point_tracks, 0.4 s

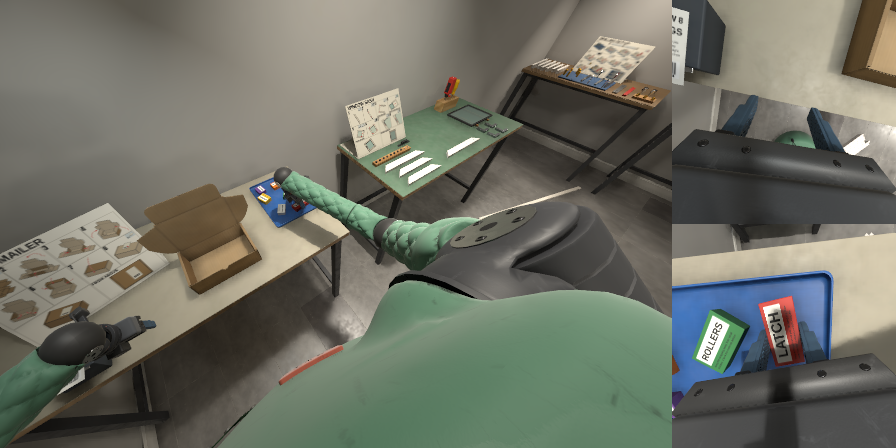R -180 -100 1123, 18 45 87, 70 56 -44, 40. L -569 312 638, -23 34 91, 80 -47 37, 70. Base. Camera 844, 1 -62 -79
0: (290.7, 189.1, 1.018)
1: (295.3, 200.1, 1.136)
2: (302.9, 206.3, 1.110)
10: (105.0, 338.3, 0.528)
11: (152.4, 322.7, 0.654)
12: (116.7, 343.3, 0.621)
base: (0.000, 0.000, 0.000)

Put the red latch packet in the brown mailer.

0: (289.7, 185.9, 1.000)
1: (295.1, 197.9, 1.115)
2: (301.6, 203.1, 1.094)
10: (105.0, 338.4, 0.528)
11: (152.4, 322.8, 0.654)
12: (116.6, 343.3, 0.621)
